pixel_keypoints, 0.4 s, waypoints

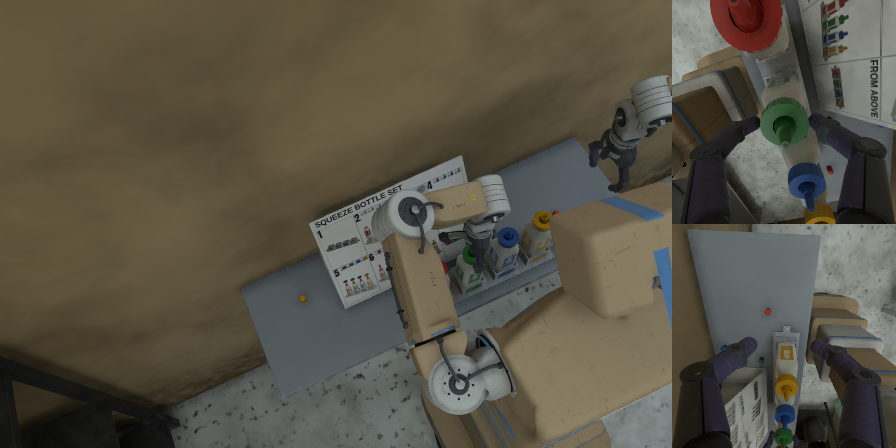R 628 -116 1343, 12 43 89, 40 80 -45, 56, tips 0 -37 146, 0 36 146. L 332 72 1389, 12 43 89, -15 -88 45, 50, tips 0 34 146, 0 -33 146. Base. Camera 2286, -13 -44 -89

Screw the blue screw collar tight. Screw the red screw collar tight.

R776387499749410500772447498t500499500i500500500 L640510495631520497639562494t500502500i500497500 B500500500
